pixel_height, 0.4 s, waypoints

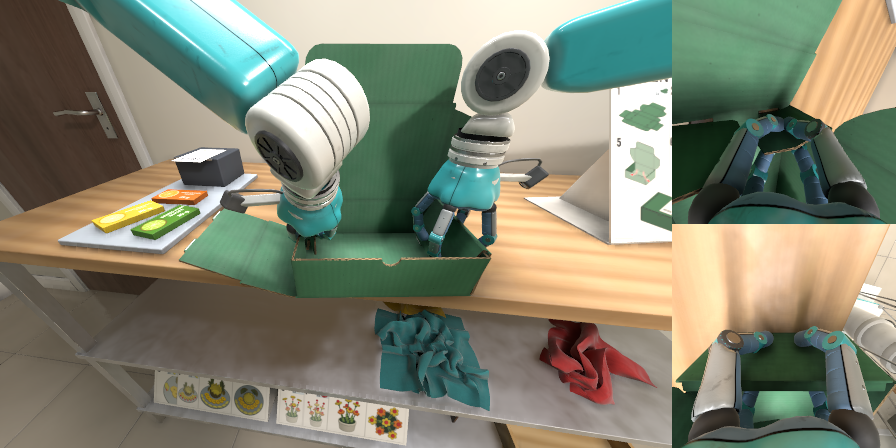R 168 206 278, -1 100 0, -70 -1 -72, 44, tips 0 -25 122, 24 0 121, 0 33 122, -32 0 122. L -41 196 309, -10 79 60, -79 -43 43, 1, tips 0 7 123, 7 0 122, 0 -8 123, -7 0 122. Base. Head 12 32. Camera 238, 0 53 85, 100 0 0

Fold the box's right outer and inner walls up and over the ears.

R446243030499500500475t500510497i486500497m500485497r515500497 L311233030498501500499t500477483i471500476m500530475r529500476 B500500500
